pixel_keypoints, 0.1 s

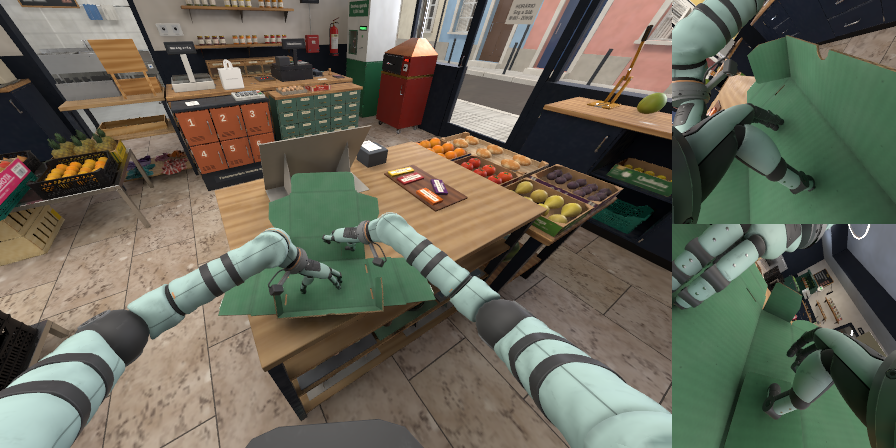R 4 70 699, -23 45 86, -94 -32 -9, 30, tips 13 10 91, 13 68 91, 5 37 63. L -42 176 615, 1 73 68, -98 13 -12, 81, tips 13 6 103, 18 -89 104, 3 -90 105. Base. Camera 1417, 1 -74 -67

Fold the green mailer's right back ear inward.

R511507500507534499495529500t500501499i500501500m500500500 L482555509467600506500591507t500499500i500500500m499505501 B500500500
